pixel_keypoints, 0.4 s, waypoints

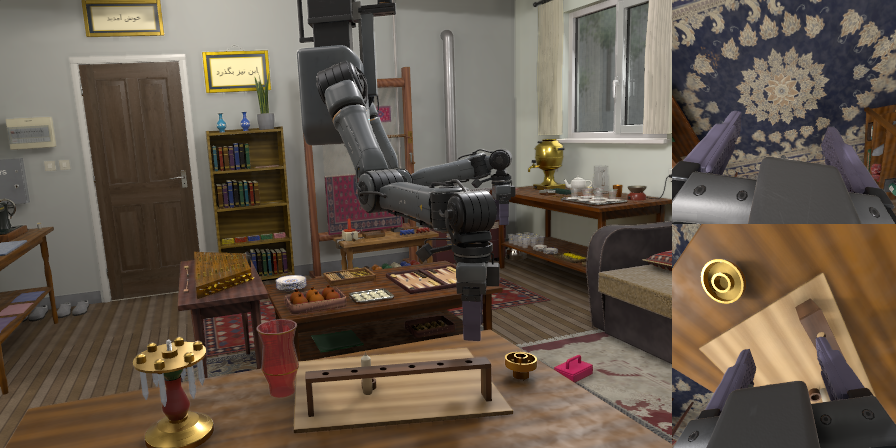R 249 183 982, 6 98 17, -29 18 -94, 71. L 582 -18 1905, 6 98 17, -13 18 -98, 94. Base. Camera 1340, -6 -98 -17

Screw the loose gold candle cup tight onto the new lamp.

R673570540663650540685675539 L663440500 B500500500
